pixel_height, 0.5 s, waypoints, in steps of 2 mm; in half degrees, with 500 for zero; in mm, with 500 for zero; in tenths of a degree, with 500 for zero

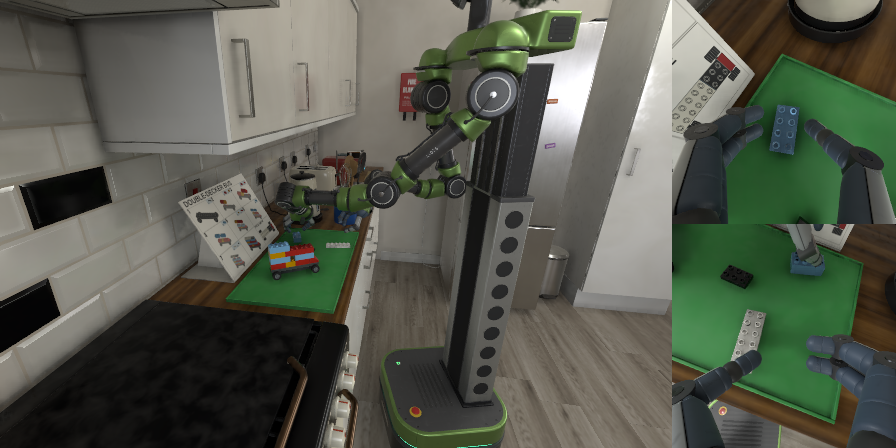R 25 485 1236, -67 74 -3, -24 -18 95, 43, tips 0 -31 130, 12 30 131, -12 29 131. L -162 489 1251, -26 76 59, 96 12 26, 45, tips 0 32 145, 12 -30 147, -12 -31 147. Base. Camera 1460, 0 35 94, 100 0 0

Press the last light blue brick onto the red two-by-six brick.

R342227487500500500501t500499499i500501500m500501500 L296232474500500500499t500499500i500500499m500500500 B500500500
